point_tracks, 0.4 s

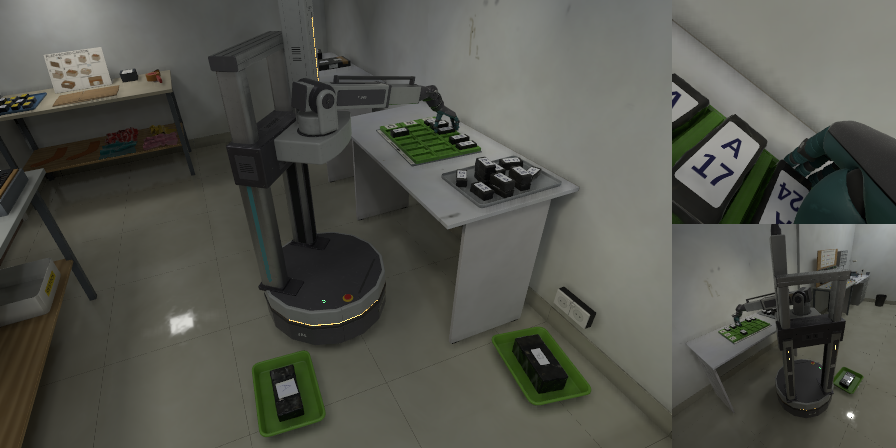R 555 -484 2072, 7 82 57, 96 -21 18, 87, tips 14 -3 122, 21 99 120, 4 98 123, -13 98 120, -28 94 102. Base. Camera 1587, -8 -82 -57
0: (446.3, 104.3, 2.004)
1: (434.7, 129.4, 2.063)
2: (454.0, 125.8, 2.082)
3: (0.014, -0.003, 0.122)
4: (0.021, 0.099, 0.120)
5: (0.004, 0.098, 0.123)
6: (-0.013, 0.098, 0.120)
7: (-0.028, 0.094, 0.102)
base: (0.000, 0.000, 0.000)

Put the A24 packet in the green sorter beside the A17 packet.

0: (446.2, 104.4, 2.005)
1: (434.8, 129.5, 2.063)
2: (453.9, 125.9, 2.082)
3: (0.014, -0.005, 0.122)
4: (0.021, 0.100, 0.120)
5: (0.004, 0.099, 0.123)
6: (-0.013, 0.099, 0.120)
7: (-0.027, 0.094, 0.102)
